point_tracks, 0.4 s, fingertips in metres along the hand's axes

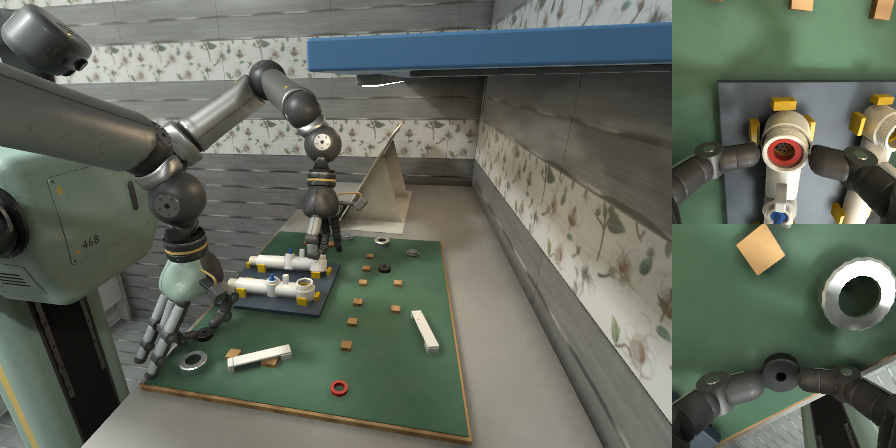R -217 180 586, 2 93 37, -66 29 -69, 20, tips 0 -21 129, 23 92 138, 0 16 130, -23 90 140. L -36 70 751, -4 100 8, -21 7 -98, 30, tips 0 25 129, 23 -99 132, 0 -23 130, -23 -103 129. Base. Camera 397, -2 -93 -37
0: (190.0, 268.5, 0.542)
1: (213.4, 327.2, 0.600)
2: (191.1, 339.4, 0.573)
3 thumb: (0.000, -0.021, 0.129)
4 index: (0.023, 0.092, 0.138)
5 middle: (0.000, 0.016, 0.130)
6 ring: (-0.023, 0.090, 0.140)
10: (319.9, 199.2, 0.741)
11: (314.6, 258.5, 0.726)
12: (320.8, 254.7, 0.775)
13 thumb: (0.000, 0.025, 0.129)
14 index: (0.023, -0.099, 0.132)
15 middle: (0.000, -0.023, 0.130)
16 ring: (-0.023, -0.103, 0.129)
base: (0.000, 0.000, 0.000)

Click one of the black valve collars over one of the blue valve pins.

0: (190.0, 268.8, 0.542)
1: (209.5, 329.5, 0.595)
2: (195.6, 337.2, 0.578)
3 thumb: (0.000, -0.019, 0.127)
4 index: (0.023, 0.091, 0.139)
5 middle: (0.000, 0.011, 0.128)
6 ring: (-0.023, 0.091, 0.139)
10: (319.9, 199.2, 0.741)
11: (315.1, 258.3, 0.729)
12: (320.5, 254.9, 0.772)
13 thumb: (0.000, 0.023, 0.128)
14 index: (0.023, -0.101, 0.130)
15 middle: (0.000, -0.018, 0.129)
16 ring: (-0.023, -0.102, 0.130)
